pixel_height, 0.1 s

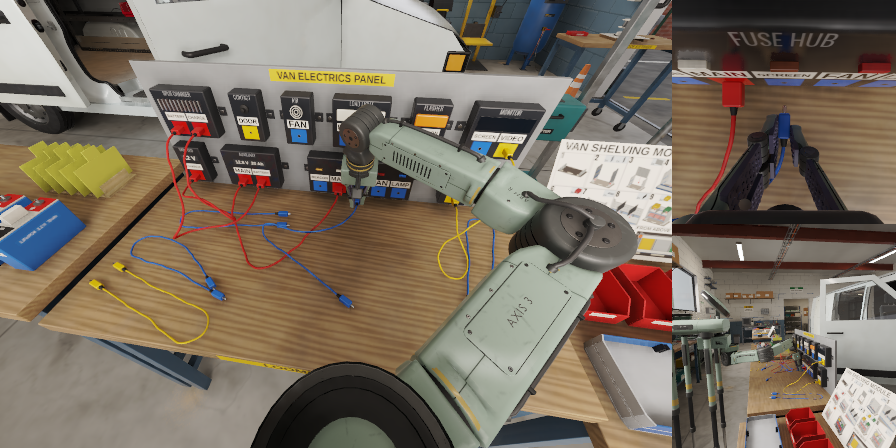R 61 452 538, 4 96 28, 99 0 -14, 13. Base. Head 8 46. Camera 530, 0 72 70, 100 0 0

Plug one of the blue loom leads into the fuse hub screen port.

R356198078500500500487
